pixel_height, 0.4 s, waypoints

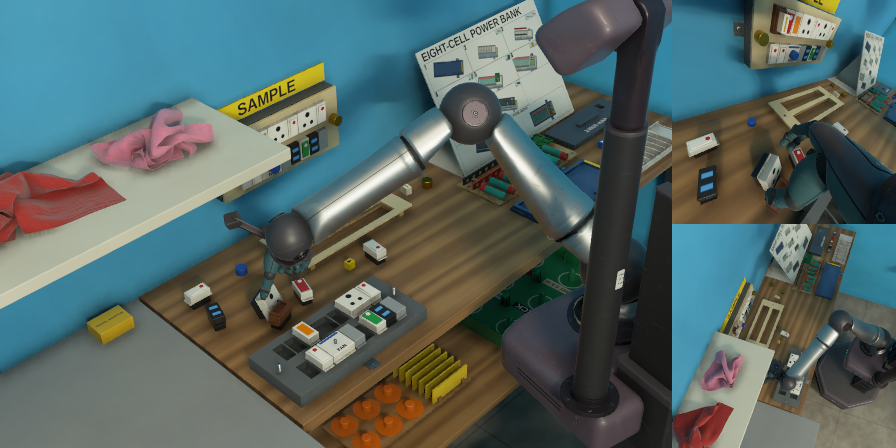R -176 1063 1350, -34 94 9, 26 0 96, 64, tips 15 7 124, 23 86 125, 7 86 125, -10 40 66, -21 39 60. Base. Camera 1148, -3 57 82, 100 5 0

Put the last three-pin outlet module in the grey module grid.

R270297037501510502499t500501500i500499500m500500500r501500500l500500500 B500500500
